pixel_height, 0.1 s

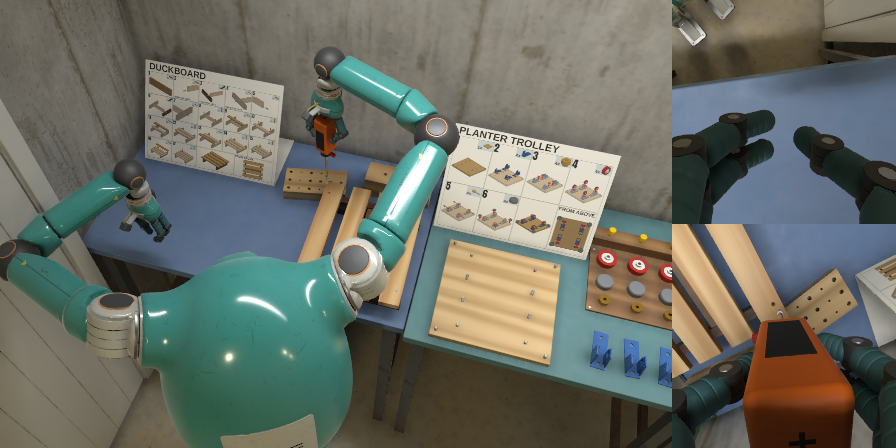R -33 1184 1135, -6 100 2, -77 -6 63, 35, tips 0 -23 143, 12 29 147, -12 29 147. L -479 1351 956, -1 100 2, -89 -1 46, 13, tips 0 15 146, 12 -14 147, -12 -14 147. Base. Camera 1483, -1 81 59, 100 1 0

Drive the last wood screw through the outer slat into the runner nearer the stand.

R327137295499499500485t500535481i500469489m500468488 L153231132500500500501t500500500i500500500m500500500 B500500500
